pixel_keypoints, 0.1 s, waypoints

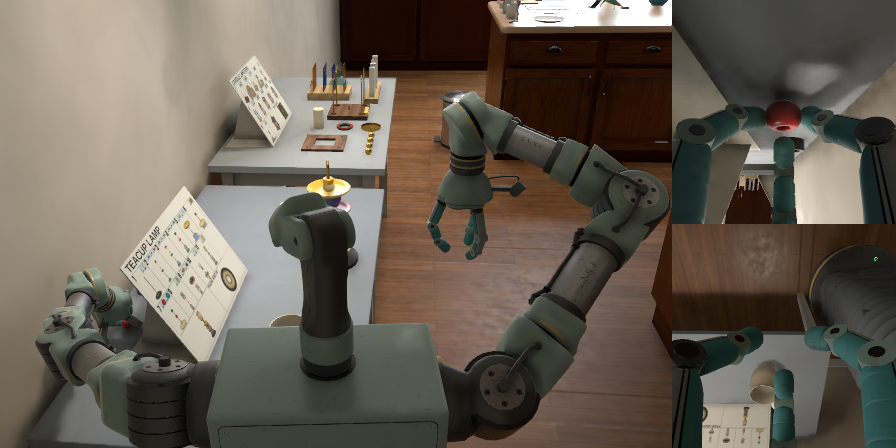R 228 38 1169, 3 88 47, -59 39 -70, 39, tips 0 -28 146, 24 14 146, -23 14 146. L -520 233 1602, 7 39 92, -88 45 -12, 25, tips 0 23 146, 20 -13 146, -13 -7 143. Base. Camera 1704, -3 -88 -47

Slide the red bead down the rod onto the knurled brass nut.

R628440500630521498617539501t500500500i500500500m501500500 L269614488283640489294630488t500494497i495508497m500500500 B500500500
